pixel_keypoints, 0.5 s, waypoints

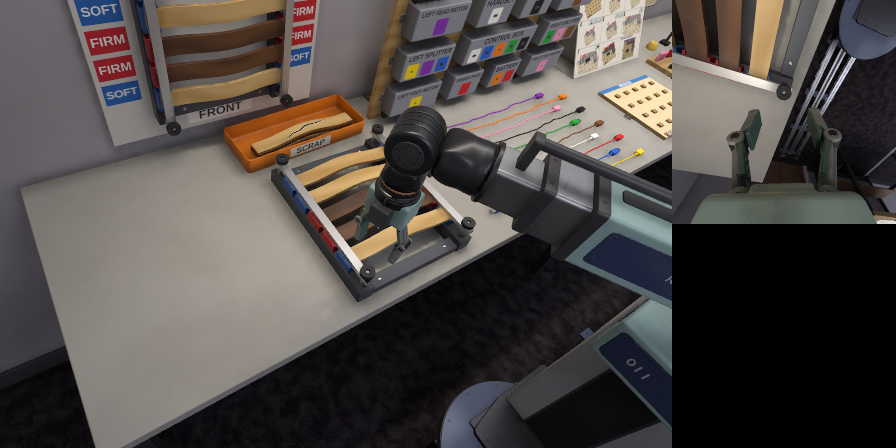R 72 33 752, -14 63 77, 78 55 -30, 60. Base. Camera 1517, 14 -62 -77

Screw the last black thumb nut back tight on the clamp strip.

R558455497522507497560545497 B500500500
